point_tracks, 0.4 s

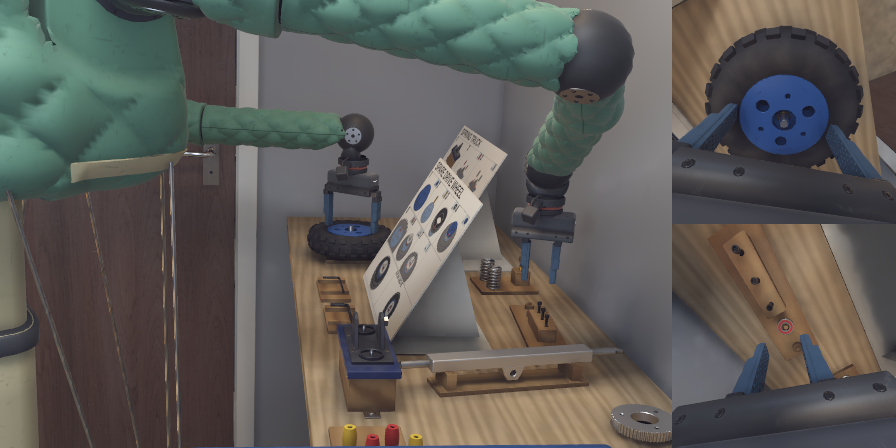R 378 95 1700, -3 97 25, -96 -10 28, 40. L 35 -1 2082, -3 97 25, -85 -16 50, 109. Base. Camera 591, 3 -97 -25
0: (543.6, 211.5, 1.671)
1: (554.2, 275.9, 1.692)
2: (521.7, 272.1, 1.709)
10: (352.2, 171.0, 2.052)
11: (326.2, 218.3, 2.114)
12: (375.1, 227.1, 2.050)
base: (0.000, 0.000, 0.000)

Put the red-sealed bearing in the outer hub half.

0: (542.1, 220.2, 1.675)
1: (552.7, 284.3, 1.697)
2: (520.3, 280.5, 1.713)
10: (352.3, 171.2, 2.052)
11: (326.1, 218.4, 2.114)
12: (375.2, 227.4, 2.050)
